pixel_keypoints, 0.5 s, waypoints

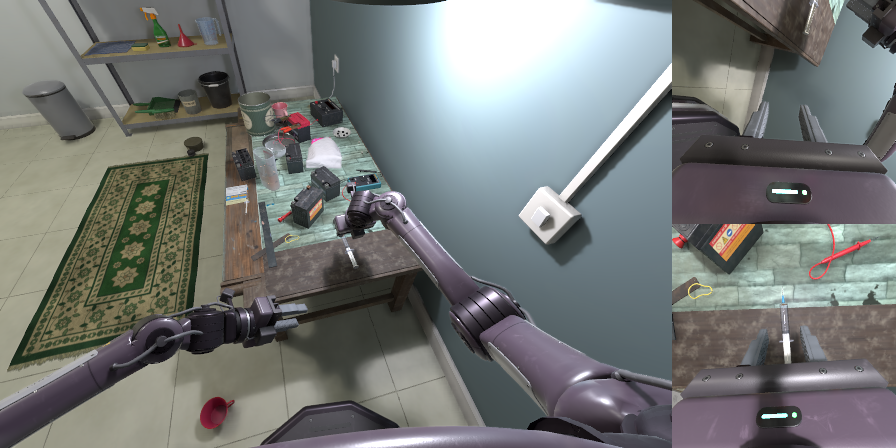R 40 24 848, -12 31 94, 95 -22 20, 44. L -93 220 639, 74 10 66, 46 -80 -39, 42. Camera 750, 0 -66 -75

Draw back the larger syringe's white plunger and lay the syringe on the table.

R519488487502510489521503489 L413646500
